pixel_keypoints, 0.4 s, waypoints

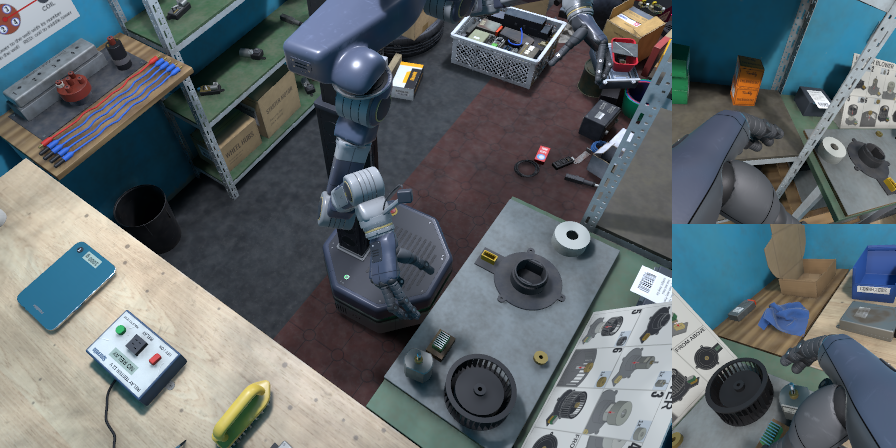R 167 134 1035, 73 60 34, -41 77 -49, 90, tips 15 -6 124, 24 99 125, 6 99 125, -10 40 66, -21 39 60. L 595 -383 1293, -44 88 14, -79 -46 41, 96, tips 15 12 123, 21 -106 124, 4 -106 125, -13 -107 122, -28 -104 102. Base. Camera 2060, -10 -56 -82

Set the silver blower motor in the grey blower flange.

R538549500588568499571633502t500500500i500500500m500500500r500500500l500500500 L760201498713257499758281498 B499500500
